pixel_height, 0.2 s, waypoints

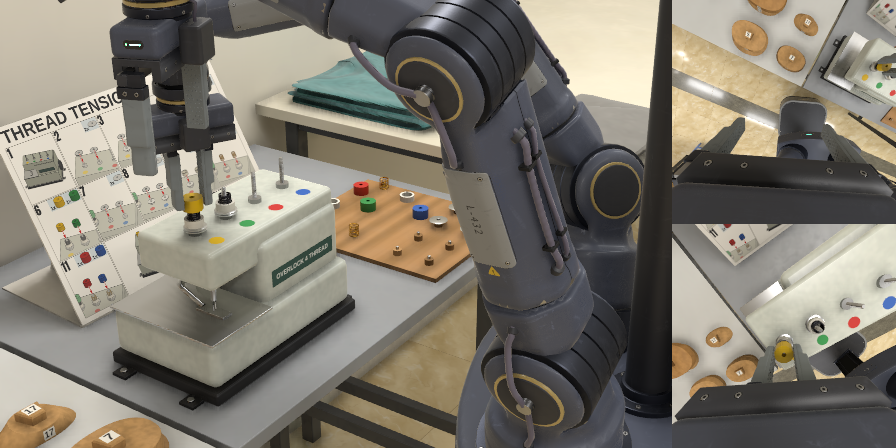R -197 566 1266, -1 100 0, 90 0 43, 25. L -166 378 982, 0 100 0, 28 0 96, 110. Base. Camera 808, -1 43 90, 100 3 0

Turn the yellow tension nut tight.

R191196241499554500490 L171137430500500500500 B500501500
